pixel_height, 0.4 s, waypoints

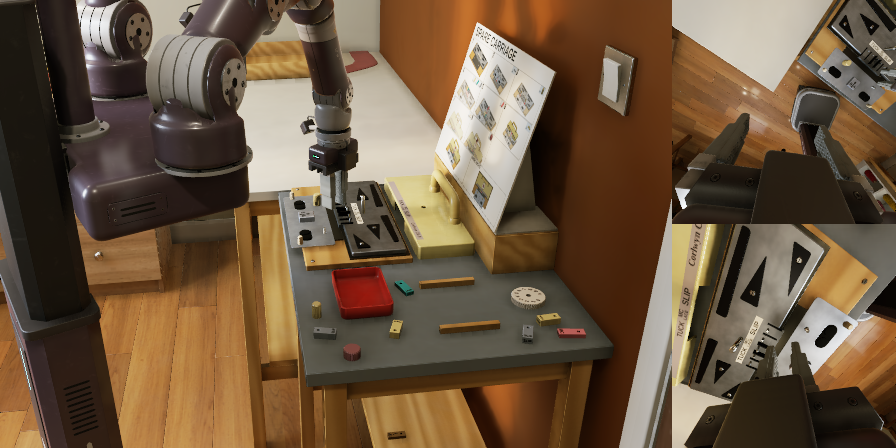R -11 613 1342, 0 100 1, -68 1 -74, 22. L -233 409 1528, 0 100 0, 52 0 -85, 94. Base. Camera 688, -1 45 90, 100 1 0

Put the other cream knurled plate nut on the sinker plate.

R342225074499394499500 L228076279500500500500 B499500500
